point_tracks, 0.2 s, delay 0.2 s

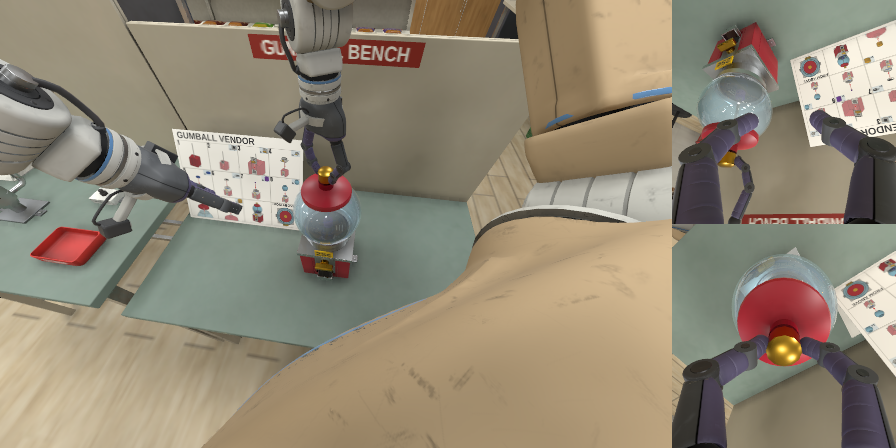R -22 -102 447, 0 58 81, -72 -56 41, 24, tips 0 -21 146, 0 20 146. L -201 -42 389, 25 16 96, -87 -40 29, 47, tips 0 32 146, 0 -32 147. Base. Head -37 54. Camera 664, 0 -58 -81
0: (320.7, 112.6, 0.350)
1: (331.9, 177.1, 0.438)
2: (316.3, 166.6, 0.456)
3: (0.000, -0.021, 0.146)
4: (0.000, 0.020, 0.146)
10: (147.2, 172.8, 0.275)
11: (206.1, 191.9, 0.399)
12: (233.7, 206.1, 0.380)
13: (0.000, 0.032, 0.146)
14: (0.000, -0.032, 0.147)
base: (0.000, 0.000, 0.000)
head: (-0.643, 0.948)

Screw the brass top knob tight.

0: (320.8, 112.8, 0.350)
1: (332.3, 177.9, 0.437)
2: (315.9, 165.9, 0.458)
3: (0.000, -0.024, 0.146)
4: (0.000, 0.024, 0.146)
10: (147.1, 172.9, 0.275)
11: (206.1, 191.9, 0.399)
12: (233.7, 206.2, 0.379)
